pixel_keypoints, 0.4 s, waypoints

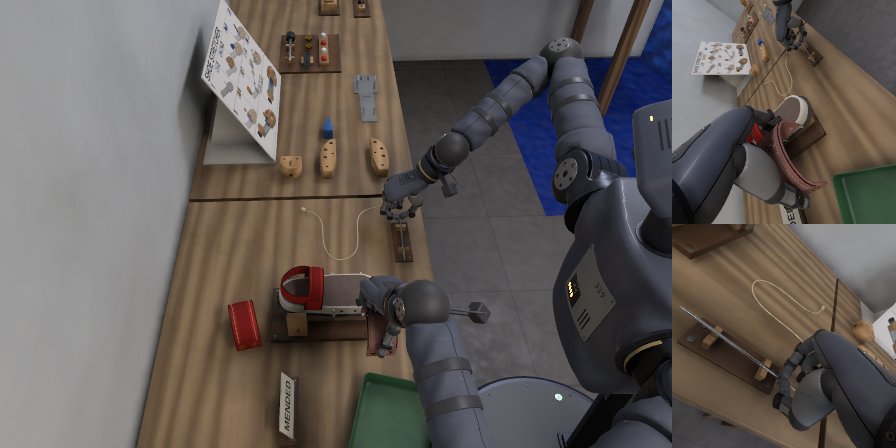R 148 -12 1365, 1 70 72, -100 3 -2, 0, tips 18 38 106, 19 51 108, 7 45 65, -10 42 57, -22 41 52. L 73 171 979, -26 68 68, 8 72 -69, 87, tips 15 5 125, 24 -97 125, 6 -98 125, -10 -43 56, -22 -42 51. Base. Camera 986, 0 -69 -72

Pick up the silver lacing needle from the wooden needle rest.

R564435500566491500554491500t501507496i502493495m500500499r500500499l500500500 L595674438574775446563698439t501483502i499509501m500507500r500500500l501500500 B500500500
